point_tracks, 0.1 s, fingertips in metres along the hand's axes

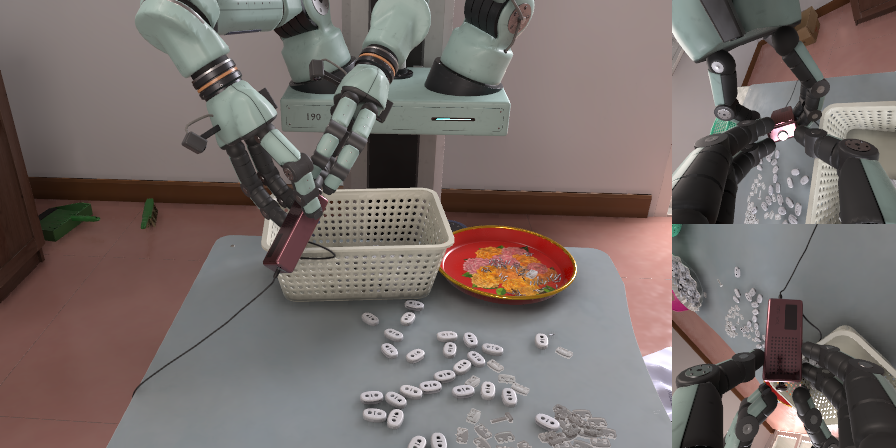R -51 -24 854, 51 83 23, -48 5 88, 43, tips 0 -35 176, 15 31 178, -15 31 178. L -23 -63 874, -42 86 -29, -27 19 94, 24, tips 0 24 177, 15 -21 178, -15 -22 178. Camera 572, -1 -88 -47
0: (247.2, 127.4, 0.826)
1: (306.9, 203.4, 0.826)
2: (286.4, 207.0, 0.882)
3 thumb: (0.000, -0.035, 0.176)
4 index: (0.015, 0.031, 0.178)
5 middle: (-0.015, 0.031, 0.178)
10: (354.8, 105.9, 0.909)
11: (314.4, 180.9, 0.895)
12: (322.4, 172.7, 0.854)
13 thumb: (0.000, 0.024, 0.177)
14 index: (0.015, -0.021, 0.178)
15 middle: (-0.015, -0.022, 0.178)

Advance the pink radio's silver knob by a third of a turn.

0: (247.1, 127.2, 0.826)
1: (304.4, 203.6, 0.832)
2: (288.7, 206.4, 0.875)
3 thumb: (0.000, -0.005, 0.165)
4 index: (0.015, 0.007, 0.170)
5 middle: (-0.015, 0.008, 0.170)
10: (355.0, 103.9, 0.910)
11: (312.7, 177.5, 0.895)
12: (324.3, 171.7, 0.856)
13 thumb: (0.000, 0.024, 0.176)
14 index: (0.015, -0.022, 0.178)
